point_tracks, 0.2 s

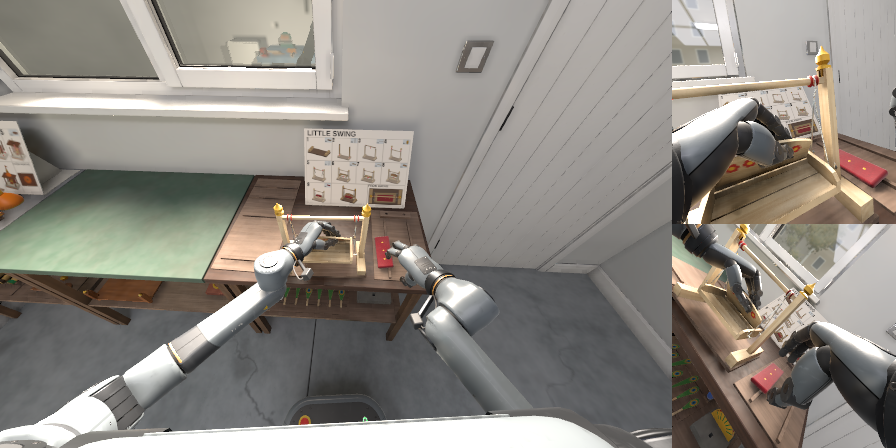R 169 117 611, -9 29 95, -37 -90 23, 54, tips 17 11 123, 27 81 125, 6 82 125, -13 40 66. L -4 44 686, 67 17 72, -11 98 -13, 0, tips 17 -39 124, 24 -56 125, 6 -55 125, -13 -54 121. Base. Camera 1418, 0 -67 -74
0: (416.1, 260.2, 0.497)
1: (402.8, 278.8, 0.603)
2: (391.1, 253.2, 0.620)
3: (0.017, 0.011, 0.123)
4: (0.027, 0.081, 0.125)
5: (0.006, 0.082, 0.125)
6: (-0.013, 0.040, 0.066)
10: (303.3, 231.7, 0.599)
11: (333.2, 240.7, 0.685)
12: (333.9, 234.2, 0.687)
13: (0.017, -0.039, 0.124)
14: (0.024, -0.056, 0.125)
15: (0.006, -0.055, 0.125)
16: (-0.013, -0.054, 0.121)
base: (0.000, 0.000, 0.000)

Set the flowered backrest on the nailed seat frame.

0: (416.1, 260.2, 0.497)
1: (402.7, 278.8, 0.603)
2: (391.0, 253.2, 0.620)
4: (0.026, 0.082, 0.125)
5: (0.006, 0.083, 0.125)
10: (302.6, 229.5, 0.606)
11: (332.6, 239.2, 0.690)
12: (333.3, 232.7, 0.693)
13: (0.019, -0.058, 0.117)
14: (0.023, -0.045, 0.121)
15: (0.006, -0.046, 0.120)
16: (-0.013, -0.053, 0.121)
